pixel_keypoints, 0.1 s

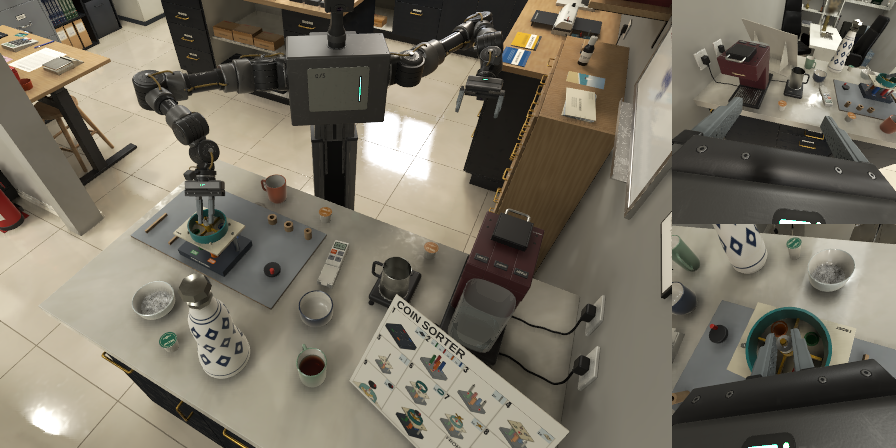R -403 -13 1258, 1 100 5, -100 1 -2, 21. L 455 -367 1313, -34 89 -31, -91 -24 32, 110. Base. Camera 1090, 0 -67 -74

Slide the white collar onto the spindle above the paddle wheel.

R369435500374492500366493501 L647287500 B500500500
